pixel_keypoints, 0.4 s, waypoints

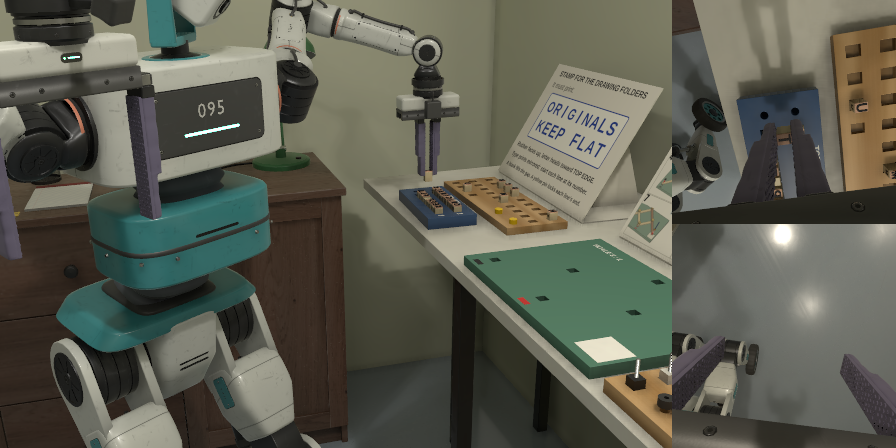R -233 -1 670, 3 94 33, -70 26 -67, 128. L 204 -122 1616, 4 94 34, 98 -10 18, 16. Base. Camera 500, -3 -94 -33

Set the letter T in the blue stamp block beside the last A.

R229303499 L581346493585425491576426493 B500500500
